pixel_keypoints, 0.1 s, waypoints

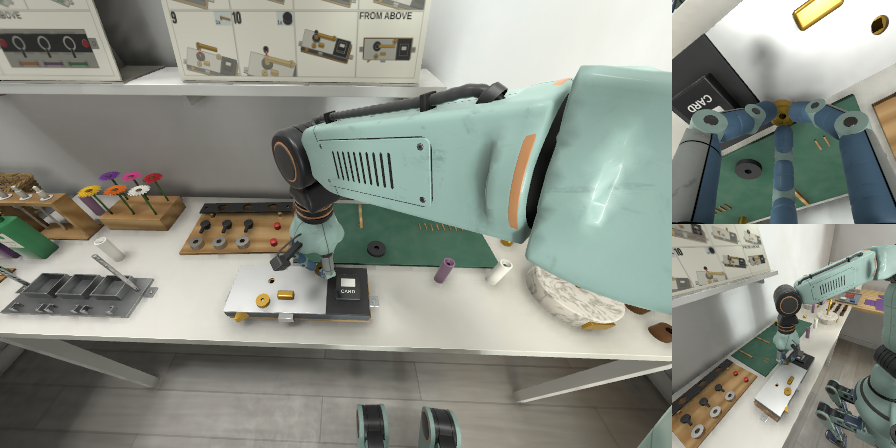R -34 86 465, -1 70 71, -45 -64 62, 15, tips 0 -16 146, 12 7 146, -15 8 146. Base. Head 3 45. Camera 468, 0 -70 -71

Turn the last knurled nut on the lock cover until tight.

R480504510482569517485557499t500507497i490495495m511494495 B500500500 E498501
